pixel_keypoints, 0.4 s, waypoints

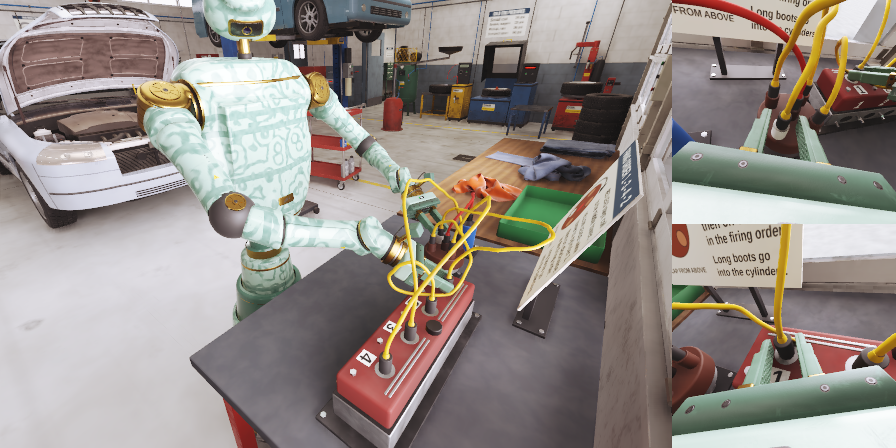R 250 130 717, 87 49 1, -24 44 -87, 30. L 301 14 925, 44 75 -49, -87 24 -43, 34. Base. Camera 588, -2 -89 -46

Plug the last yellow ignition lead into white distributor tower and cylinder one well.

R553537499598566505599588496 L574454513589500514603494513 B500500500
